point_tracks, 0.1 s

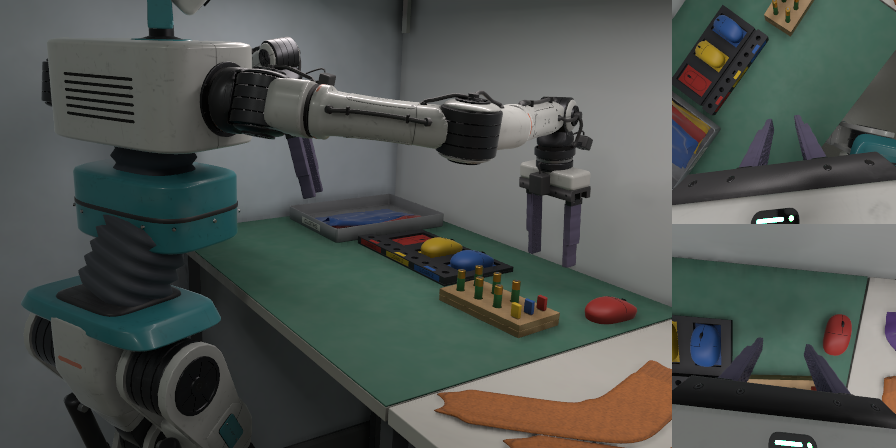R 401 54 1272, 7 95 32, 46 25 -85, 77. L -46 -67 1321, 23 95 20, -25 25 -93, 39. Base. Camera 474, 2 -96 -27
0: (552.5, 190.1, 1.234)
1: (532.1, 244.6, 1.313)
2: (570.0, 259.7, 1.231)
10: (296.2, 127.3, 1.297)
11: (306.7, 191.3, 1.293)
12: (315.3, 185.0, 1.348)
base: (0.000, 0.000, 0.000)

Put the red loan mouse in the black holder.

0: (573.1, 194.8, 1.203)
1: (552.2, 250.3, 1.283)
2: (592.1, 266.0, 1.200)
10: (296.4, 127.3, 1.297)
11: (306.8, 191.4, 1.293)
12: (315.5, 185.1, 1.349)
